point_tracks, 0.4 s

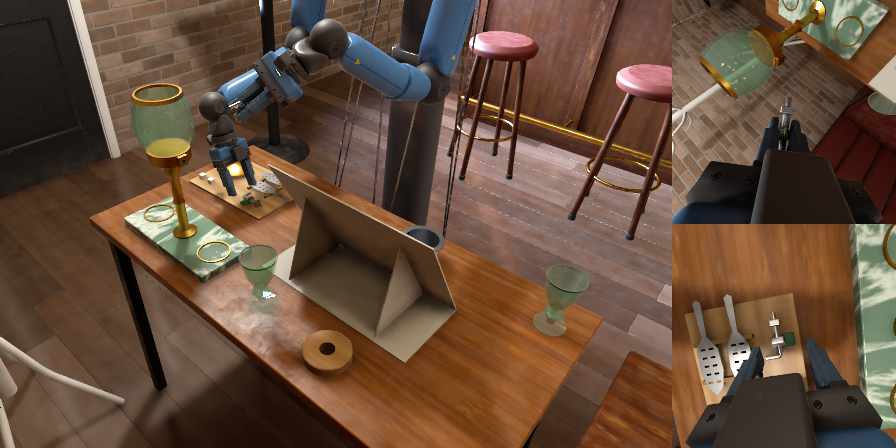R -258 -103 1398, 25 89 38, -63 45 -63, 62. L -192 -229 1024, -80 58 15, 56 82 -12, 16. Base. Camera 1551, 2 -80 -59
0: (226.0, 143.9, 1.352)
1: (251.7, 179.4, 1.424)
2: (229.3, 191.5, 1.373)
10: (286.2, 71.8, 1.005)
11: (244.1, 116.2, 1.021)
12: (234.3, 101.9, 1.026)
base: (0.000, 0.000, 0.000)

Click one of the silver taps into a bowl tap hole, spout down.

0: (230.3, 156.0, 1.365)
1: (255.2, 190.6, 1.438)
2: (233.3, 203.0, 1.386)
10: (286.3, 71.8, 1.005)
11: (242.9, 114.5, 1.022)
12: (235.4, 103.6, 1.025)
